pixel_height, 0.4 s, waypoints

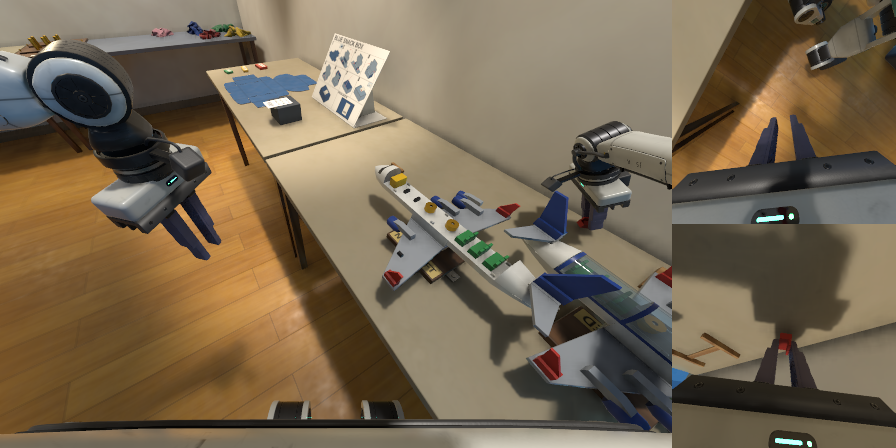R 675 439 395, 57 82 -8, 16 -1 99, 19. L -234 331 238, 0 100 0, -25 0 -97, 23. Base. Head 0 49. Camera 474, 0 75 66, 100 0 0

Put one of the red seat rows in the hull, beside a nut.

R575204093520548519494 L206245143500500500500 B500500500 E500500
